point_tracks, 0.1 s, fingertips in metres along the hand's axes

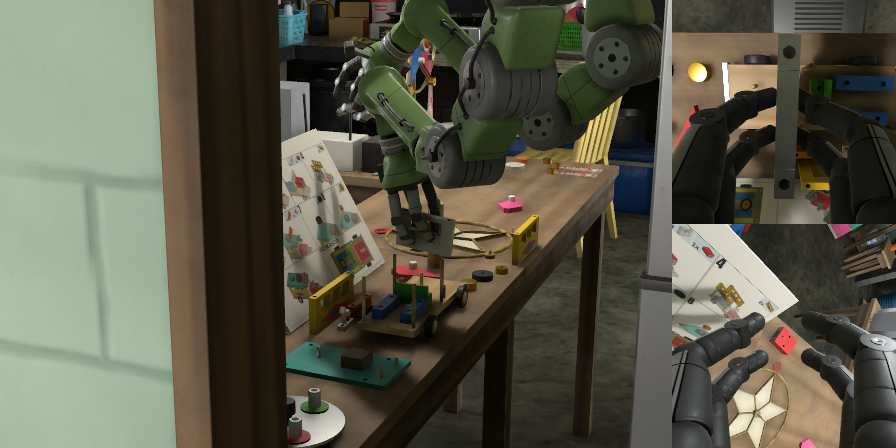R 24 -232 2110, -53 56 64, -15 -80 58, 29, tips 18 -23 147, 18 22 146, -18 23 147, -18 -23 146. L 149 18 1905, 27 95 17, -43 27 -86, 7, tips 18 12 146, 18 -11 146, -18 -12 146, -18 11 146. Base. Camera 677, -1 -96 -27
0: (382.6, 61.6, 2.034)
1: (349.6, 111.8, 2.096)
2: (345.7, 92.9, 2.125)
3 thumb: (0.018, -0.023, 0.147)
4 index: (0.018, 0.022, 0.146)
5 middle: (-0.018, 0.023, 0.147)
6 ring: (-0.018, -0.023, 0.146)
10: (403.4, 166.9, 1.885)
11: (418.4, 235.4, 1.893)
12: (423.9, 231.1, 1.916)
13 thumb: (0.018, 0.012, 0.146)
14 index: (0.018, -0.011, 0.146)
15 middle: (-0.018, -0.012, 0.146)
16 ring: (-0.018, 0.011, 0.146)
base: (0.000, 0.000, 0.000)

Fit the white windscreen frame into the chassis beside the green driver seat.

0: (382.5, 61.7, 2.034)
1: (349.5, 111.9, 2.096)
2: (345.6, 92.9, 2.125)
4 index: (0.018, 0.023, 0.146)
6 ring: (-0.018, -0.022, 0.146)
10: (399.1, 187.0, 1.899)
11: (418.6, 253.7, 1.904)
12: (422.5, 250.7, 1.921)
13 thumb: (0.018, -0.011, 0.134)
14 index: (0.018, 0.023, 0.126)
15 middle: (-0.018, 0.022, 0.126)
16 ring: (-0.018, -0.022, 0.126)
